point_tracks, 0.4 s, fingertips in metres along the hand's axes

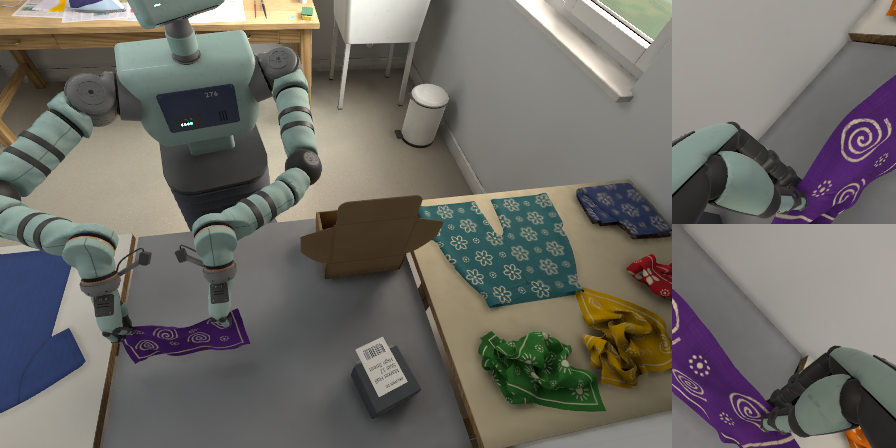R -438 224 745, -6 59 80, 15 80 -58, 0, tips 13 33 106, 19 42 106, 4 41 106. L -244 207 774, -7 59 80, -17 -80 57, 0, tips 12 -32 106, 18 -42 105, 4 -39 106. Base. Camera 1704, 6 -59 -80
0: (100.2, 306.4, 0.649)
1: (127.8, 324.9, 0.751)
2: (126.0, 334.1, 0.739)
3 thumb: (0.013, 0.033, 0.106)
4 index: (0.019, 0.042, 0.106)
5 middle: (0.004, 0.041, 0.106)
10: (211.7, 294.2, 0.677)
11: (223.4, 313.4, 0.779)
12: (223.3, 322.1, 0.768)
13 thumb: (0.012, -0.032, 0.106)
14 index: (0.018, -0.042, 0.105)
15 middle: (0.004, -0.039, 0.106)
base: (0.000, 0.000, 0.000)

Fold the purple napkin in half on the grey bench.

0: (100.5, 285.3, 0.656)
1: (127.6, 306.5, 0.758)
2: (125.8, 315.4, 0.746)
3 thumb: (0.014, 0.048, 0.101)
4 index: (0.017, 0.033, 0.103)
5 middle: (0.004, 0.037, 0.104)
10: (212.0, 273.9, 0.685)
11: (223.6, 295.5, 0.787)
12: (223.5, 303.9, 0.776)
13 thumb: (0.014, -0.046, 0.101)
14 index: (0.017, -0.033, 0.102)
15 middle: (0.004, -0.035, 0.103)
